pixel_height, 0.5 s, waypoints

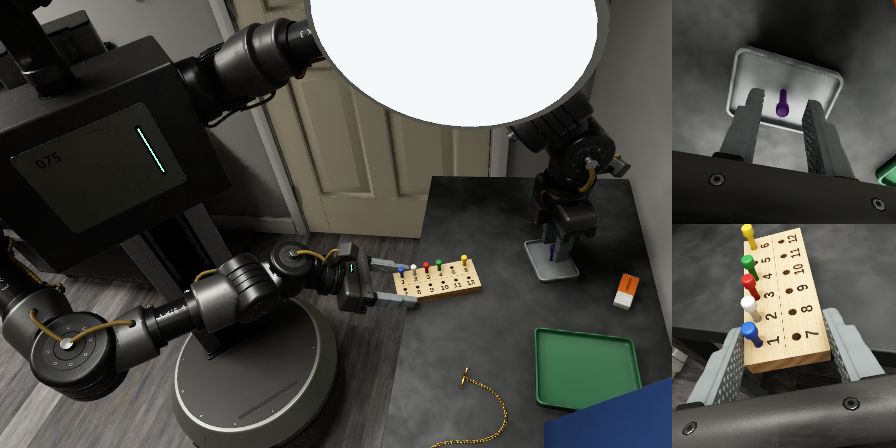R -7 636 476, 88 47 7, 8 0 -100, 60. L 248 612 501, 0 100 0, 8 0 -100, 32. Camera 654, -14 69 71, 98 20 0

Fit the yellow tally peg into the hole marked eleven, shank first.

R404284018500500500489 L554240054500500500500
